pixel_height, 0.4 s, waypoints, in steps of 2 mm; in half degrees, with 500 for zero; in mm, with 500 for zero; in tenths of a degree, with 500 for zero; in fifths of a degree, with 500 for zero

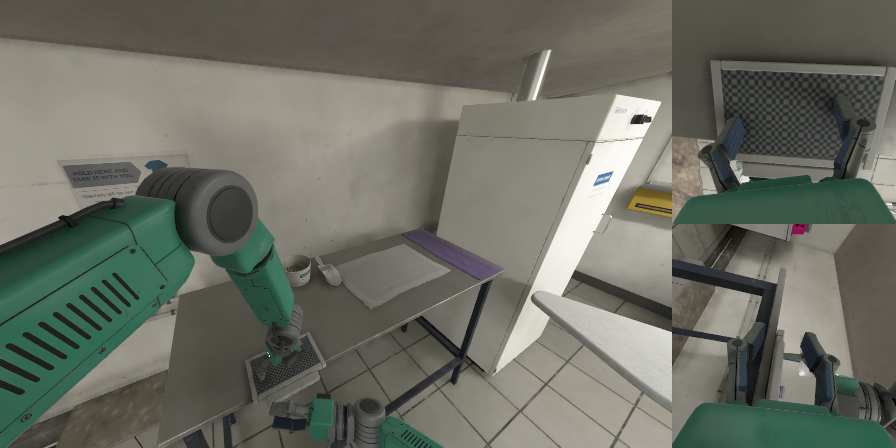R -140 626 298, -100 0 6, 0 -100 0, 46. L -161 616 421, -21 95 25, 72 -2 69, 106. Base. Head 8 24. Camera 1522, 0 41 91, 100 0 0

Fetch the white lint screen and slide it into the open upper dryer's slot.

R271402447500499500486 L278363450499500501499 B500500500
